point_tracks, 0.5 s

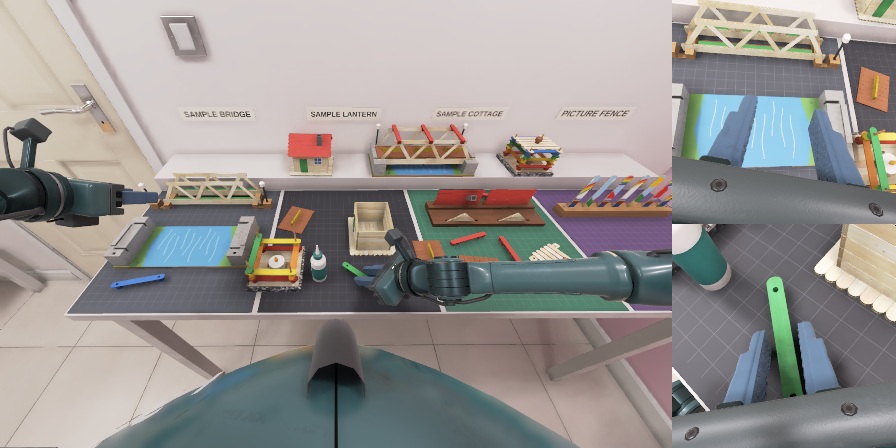R 67 121 570, -56 16 82, 63 -56 54, 24. L -371 -53 457, 14 -11 98, 98 13 -13, 44. Base. Head 0 46. Camera 512, 0 -69 -72
0: (404.1, 275.8, 0.472)
1: (358.2, 281.4, 0.558)
2: (368.9, 268.5, 0.582)
10: (55.3, 194.3, 0.339)
11: (151.8, 196.9, 0.453)
12: (121.7, 192.8, 0.461)
base: (0.000, 0.000, 0.000)
head: (0.000, 0.803)

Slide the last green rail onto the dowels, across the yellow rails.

0: (404.2, 275.8, 0.472)
1: (360.2, 279.0, 0.562)
2: (367.1, 270.8, 0.577)
10: (55.1, 194.2, 0.339)
11: (151.7, 196.7, 0.453)
12: (121.5, 192.6, 0.461)
